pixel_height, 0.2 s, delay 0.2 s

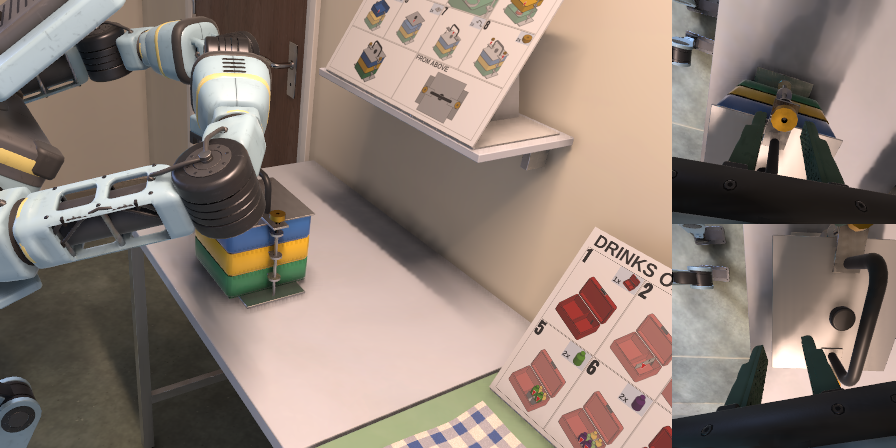R -148 490 1034, -1 100 1, 68 0 73, 36. L -155 515 1171, 0 100 0, 80 0 59, 36. Base. Camera 711, 4 48 88, 100 -9 0

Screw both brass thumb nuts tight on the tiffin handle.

R234186216500432499500 L230160195500500500500 B500500500
